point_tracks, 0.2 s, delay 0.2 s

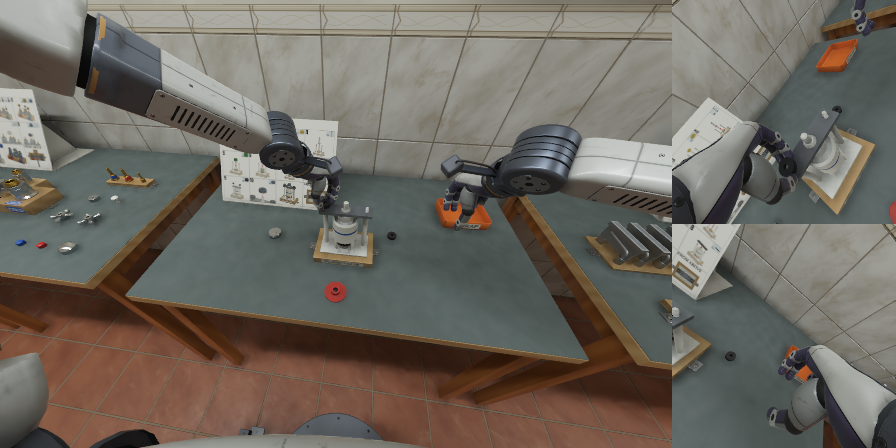R 274 -20 516, 0 71 70, 13 -70 71, 49, tips 15 15 124, 24 79 125, 6 79 125, -10 40 66, -22 39 59. L -27 -55 570, 0 71 70, -54 59 -60, 20, tips 15 -28 124, 24 -62 125, 6 -63 126, -10 -42 56, -22 -42 51. Base. Head 3 45. Camera 541, 0 -71 -70
0: (476.9, 168.1, 0.432)
1: (457.5, 224.6, 0.492)
2: (450.2, 204.6, 0.541)
3: (0.015, 0.015, 0.124)
4: (0.024, 0.079, 0.125)
5: (0.006, 0.079, 0.125)
6: (-0.010, 0.040, 0.066)
7: (-0.022, 0.039, 0.059)
10: (322.2, 158.0, 0.485)
11: (319.6, 205.5, 0.558)
12: (328.6, 197.1, 0.582)
13: (0.015, -0.028, 0.124)
14: (0.024, -0.062, 0.125)
15: (0.006, -0.063, 0.126)
16: (-0.010, -0.042, 0.056)
17: (-0.022, -0.042, 0.051)
base: (0.000, 0.000, 0.000)
head: (0.056, 0.781)

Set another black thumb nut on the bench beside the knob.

0: (476.9, 167.7, 0.431)
1: (457.5, 224.4, 0.491)
2: (450.1, 204.3, 0.540)
3: (0.015, 0.014, 0.124)
5: (0.006, 0.080, 0.125)
7: (-0.021, 0.039, 0.059)
10: (321.9, 158.7, 0.485)
11: (323.2, 204.9, 0.561)
12: (324.0, 198.6, 0.579)
13: (0.018, -0.040, 0.121)
14: (0.023, -0.053, 0.123)
15: (0.006, -0.055, 0.122)
16: (-0.010, -0.042, 0.057)
17: (-0.021, -0.042, 0.051)
head: (0.054, 0.781)
